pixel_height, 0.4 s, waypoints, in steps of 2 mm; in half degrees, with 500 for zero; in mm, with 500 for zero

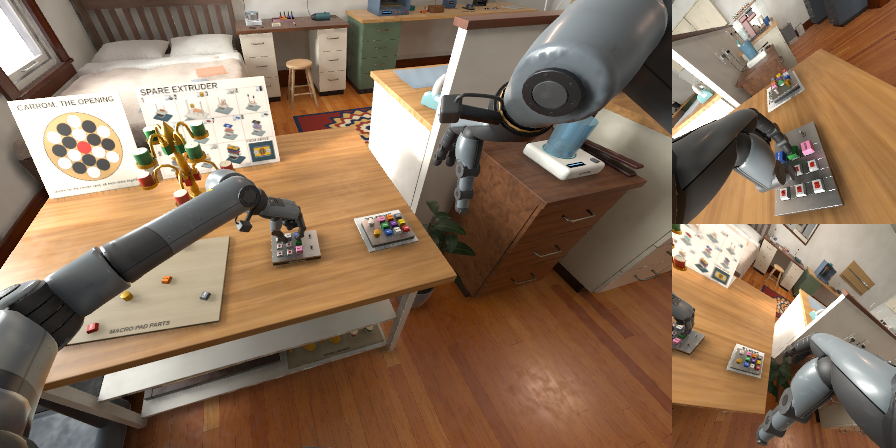R 183 262 352, 0 100 0, 7 0 100, 96, tips 17 -13 122, 29 106 123, 6 107 125, -18 107 121. L -121 555 491, 4 100 -1, -90 3 -44, 8, tips 17 -29 124, 25 -63 125, 6 -44 75, -13 -40 66. Camera 1405, 0 72 70, 100 0 0

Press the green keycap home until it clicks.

R451178571500500500500 L290241415499500501501t500500500i500497501m500500499r500500500
